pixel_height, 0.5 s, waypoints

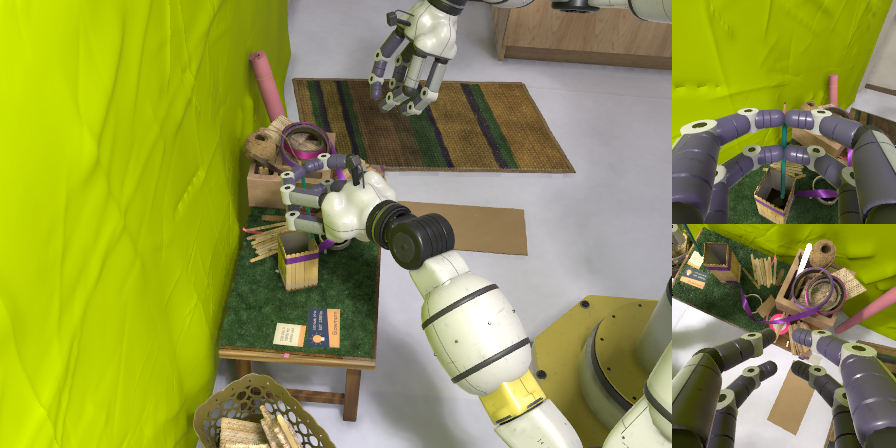R 163 965 1405, -38 91 -15, -36 0 93, 23, tips 29 -24 234, 29 25 235, -29 24 234, -29 -24 234. L -37 968 1118, -63 25 73, 76 0 65, 0, tips 29 12 210, 29 -11 210, -29 -12 210, -29 12 210. Camera 1244, 2 70 72, 100 -3 0

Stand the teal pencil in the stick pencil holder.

R391098279500500500500t500501500i500500499m500500500r500501500 L288181272511490510500t500498499i500504497m500505497r500495497
